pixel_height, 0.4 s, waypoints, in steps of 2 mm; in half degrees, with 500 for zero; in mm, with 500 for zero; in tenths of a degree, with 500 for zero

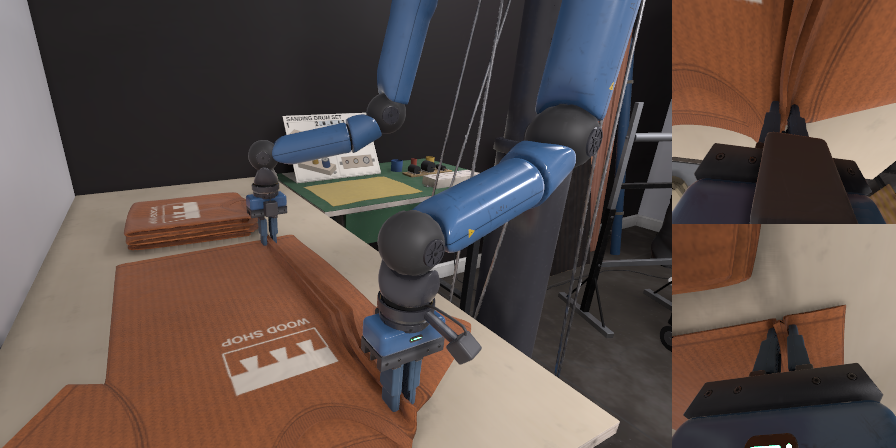R -179 399 950, -1 100 0, 90 1 44, 15. L 85 399 408, 0 100 -1, 90 1 44, 15. Base. Camera 1214, 0 35 94, 100 0 0

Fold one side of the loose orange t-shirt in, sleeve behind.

R268239405500502500495 L397396405500500500495 B500500500
